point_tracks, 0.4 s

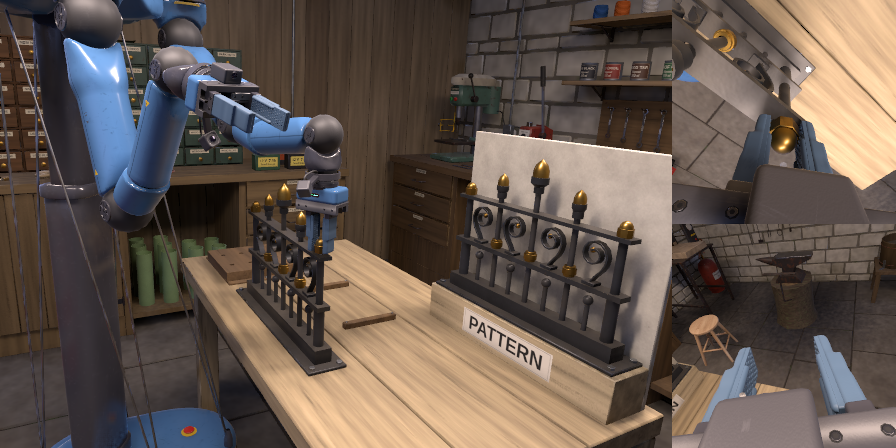R -100 -145 721, 71 46 -53, -66 17 -74, 54. L -31 43 1057, -3 97 25, 85 16 -50, 25. Base. Camera 573, 3 -97 -25
0: (212.3, 90.6, 0.785)
1: (282.6, 118.2, 0.749)
2: (242.0, 119.4, 0.694)
10: (321.4, 186.1, 1.027)
11: (329.2, 246.2, 1.046)
12: (310.6, 242.2, 1.069)
base: (0.000, 0.000, 0.000)

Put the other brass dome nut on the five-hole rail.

0: (212.8, 90.9, 0.785)
1: (283.2, 118.5, 0.749)
2: (242.6, 119.7, 0.694)
10: (322.1, 186.7, 1.028)
11: (320.9, 246.2, 1.048)
12: (319.9, 243.3, 1.068)
